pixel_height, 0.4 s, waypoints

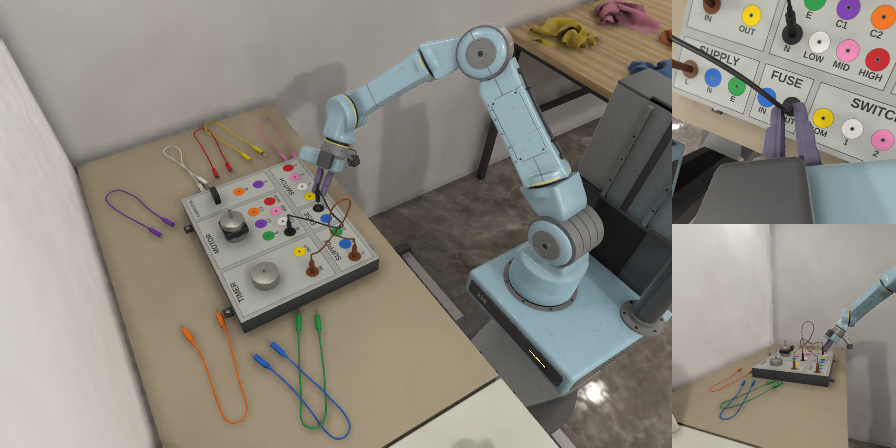R -47 816 843, -32 78 -53, -86 -1 51, 10. Base. Camera 918, -1 74 67, 100 2 0

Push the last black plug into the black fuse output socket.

R321191098500500500490
